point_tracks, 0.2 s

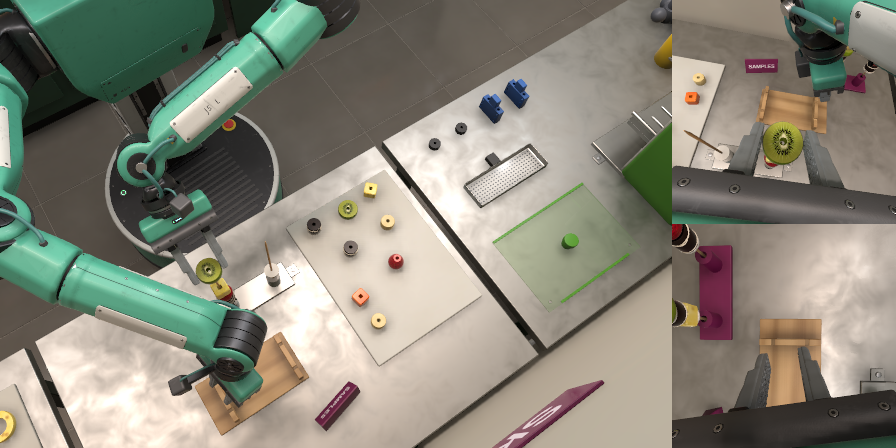R -199 290 985, -27 57 77, -69 -68 26, 30. L -214 74 932, 38 82 43, -83 50 -22, 42. Base. Camera 1936, 2 -39 -92
0: (230.4, 362.1, 0.893)
1: (230.9, 398.9, 0.979)
2: (212.9, 377.5, 0.992)
10: (170.0, 207.7, 0.880)
11: (189.8, 277.3, 0.925)
12: (222.9, 257.8, 0.939)
base: (0.000, 0.000, 0.000)

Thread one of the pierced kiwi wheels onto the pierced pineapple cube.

0: (230.3, 361.9, 0.892)
1: (230.8, 398.8, 0.979)
2: (212.8, 377.4, 0.992)
10: (172.9, 212.5, 0.888)
11: (192.6, 281.3, 0.933)
12: (224.9, 262.3, 0.947)
